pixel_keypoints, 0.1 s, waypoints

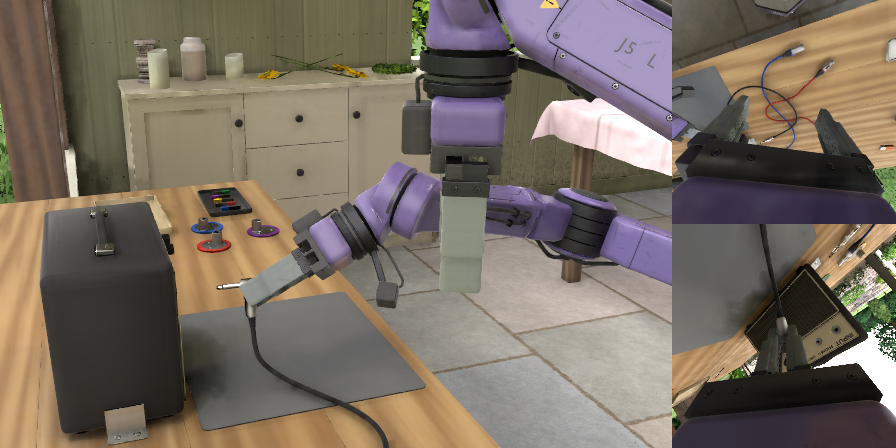R -95 81 888, -85 52 -1, -8 -16 -98, 13. L 96 20 585, 0 95 33, -13 32 -94, 94. Camera 1267, 0 -95 -33

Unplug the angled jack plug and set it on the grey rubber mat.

R500535527423620527417612544 L629307500
